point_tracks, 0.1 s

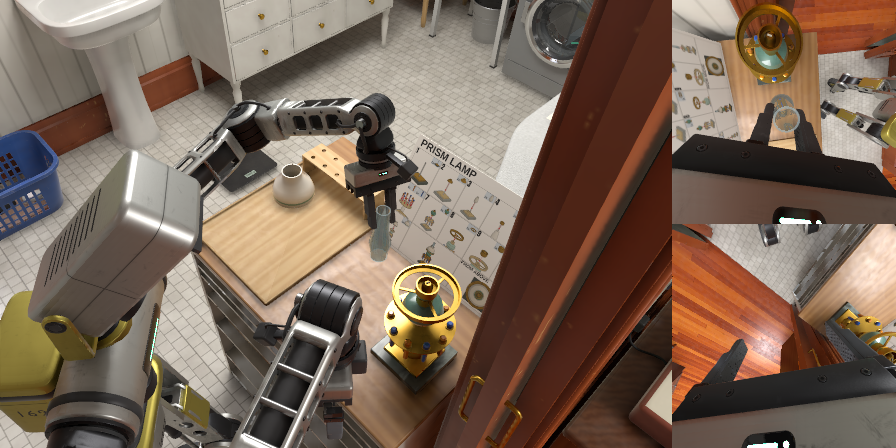R -5 237 792, 0 66 75, -5 -75 66, 110. L 86 -10 1055, 11 84 53, -92 29 -27, 28. Base. Camera 1151, 0 -66 -75
0: (330.4, 348.0, 0.702)
1: (333.7, 434.8, 0.750)
2: (329.2, 348.3, 0.835)
10: (375.7, 160.8, 0.992)
11: (369.1, 221.4, 1.048)
12: (391.7, 214.0, 1.061)
base: (0.000, 0.000, 0.000)

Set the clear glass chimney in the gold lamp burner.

0: (330.6, 348.3, 0.702)
1: (333.8, 435.0, 0.750)
2: (329.3, 348.5, 0.835)
10: (400.3, 164.4, 0.943)
11: (396.4, 227.1, 1.001)
12: (414.4, 219.9, 1.012)
